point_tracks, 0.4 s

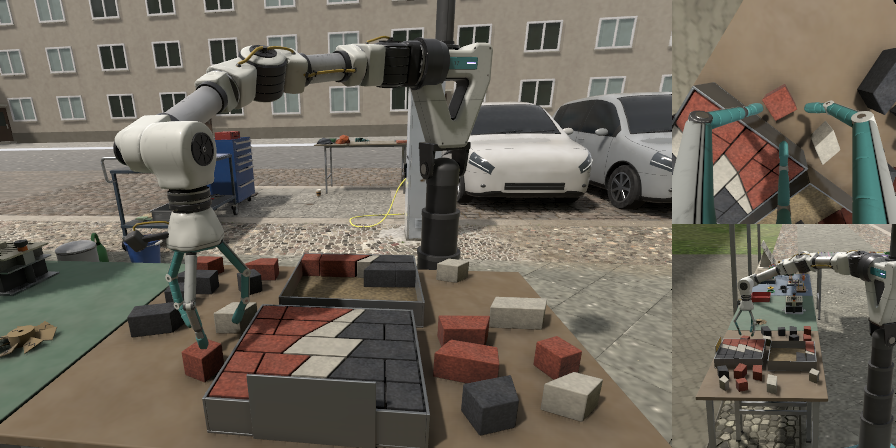R -210 170 608, 4 96 29, -8 -29 95, 72, tips 0 -43 199, 37 21 199, -37 21 199. Base. Camera 404, -2 -96 -28
0: (198.6, 258.4, 0.573)
1: (201.9, 341.8, 0.564)
2: (215.6, 310.9, 0.652)
3: (0.000, -0.043, 0.199)
4: (0.037, 0.021, 0.199)
5: (-0.037, 0.021, 0.199)
base: (0.000, 0.000, 0.000)

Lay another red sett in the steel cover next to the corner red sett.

0: (185.5, 265.3, 0.562)
1: (186.8, 350.9, 0.551)
2: (203.9, 318.5, 0.640)
3: (0.000, -0.042, 0.199)
5: (-0.038, 0.021, 0.199)
